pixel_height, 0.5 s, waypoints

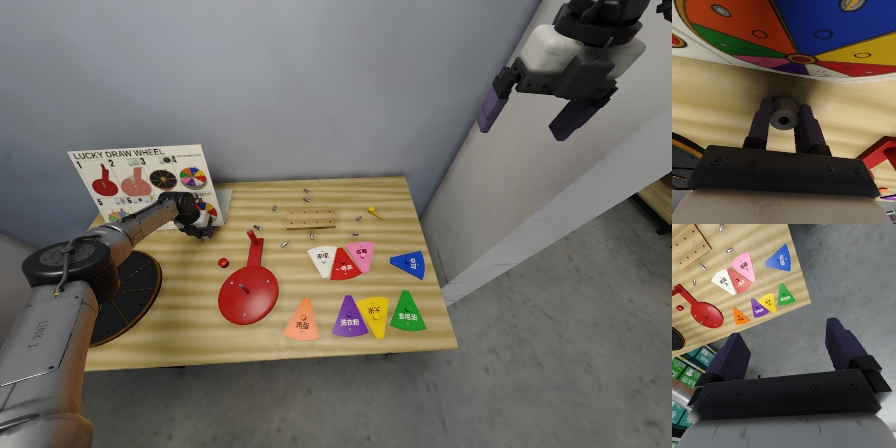R 276 190 307, 0 100 0, 98 0 -18, 94. L -487 709 435, 0 100 0, 100 0 8, 31. Base. Head 11 56. Camera 737, 0 83 56, 100 0 0

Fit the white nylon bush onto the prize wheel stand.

R522121546 L212245079499562500469 B500500500
